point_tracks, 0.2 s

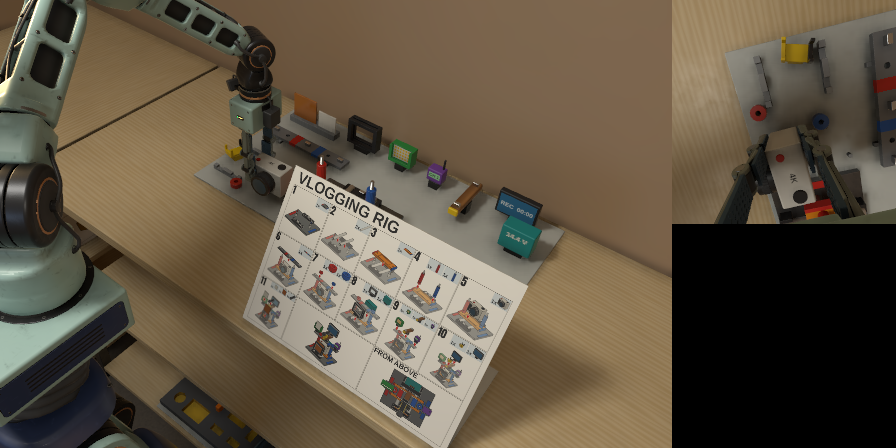R -167 -124 1355, -5 72 69, 57 -55 61, 43. Base. Camera 912, 5 -73 -69
0: (255.8, 119.7, 1.272)
1: (248.6, 173.1, 1.335)
2: (267.4, 158.9, 1.374)
base: (0.000, 0.000, 0.000)

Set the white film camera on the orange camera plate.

0: (254.8, 101.1, 1.242)
1: (249.1, 155.7, 1.308)
2: (265.5, 143.7, 1.341)
